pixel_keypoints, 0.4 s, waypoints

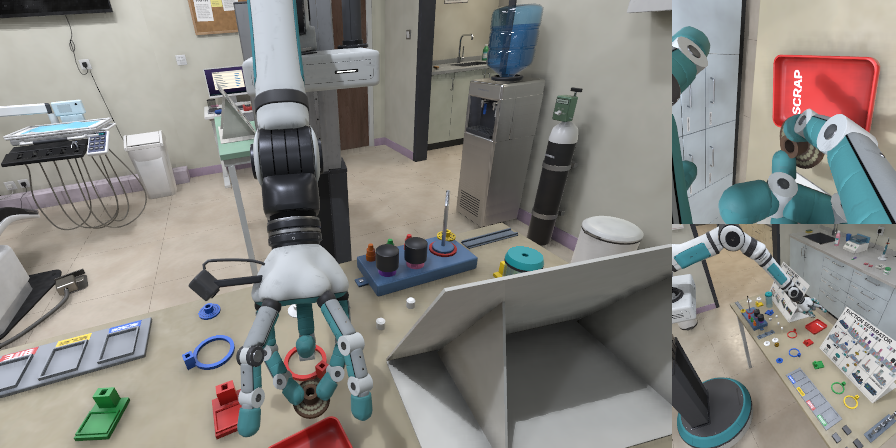R -28 171 367, 11 98 -15, 55 6 83, 63, tips 0 -84 147, 14 -5 148, -13 -17 93, -8 12 148, -75 -24 147. Base. Camera 1319, -7 -87 -48

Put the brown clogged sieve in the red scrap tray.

R464627568457808590493771548t500500500i493504496m500500501r506495496l500500500 B501499500
